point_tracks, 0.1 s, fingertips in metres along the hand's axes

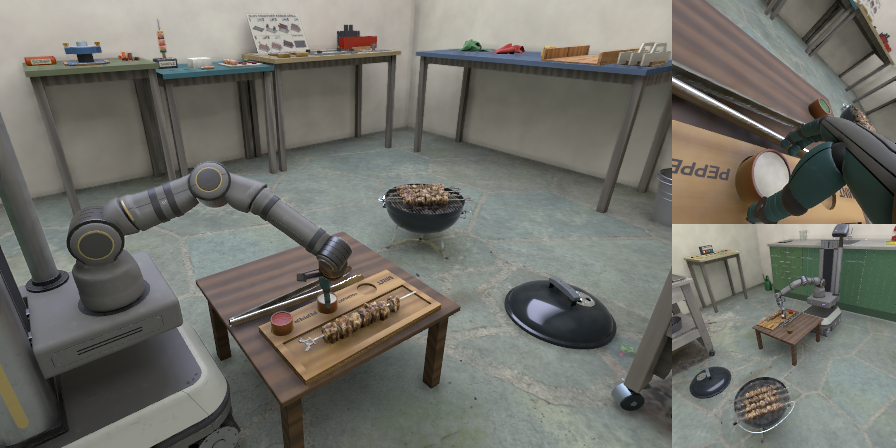R -25 189 1107, 1 90 44, -10 -44 89, 68, tips 13 -1 105, 18 80 105, 3 80 105. Base. Camera 1019, -1 -90 -44
0: (324.3, 255.2, 1.054)
1: (326.9, 304.3, 1.068)
2: (324.1, 284.6, 1.146)
3 thumb: (0.013, -0.001, 0.105)
4 index: (0.018, 0.080, 0.105)
5 middle: (0.003, 0.080, 0.105)
base: (0.000, 0.000, 0.000)

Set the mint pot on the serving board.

0: (325.8, 235.1, 1.074)
1: (326.2, 283.7, 1.088)
2: (327.3, 265.6, 1.167)
3 thumb: (0.013, -0.001, 0.104)
4 index: (0.017, 0.080, 0.105)
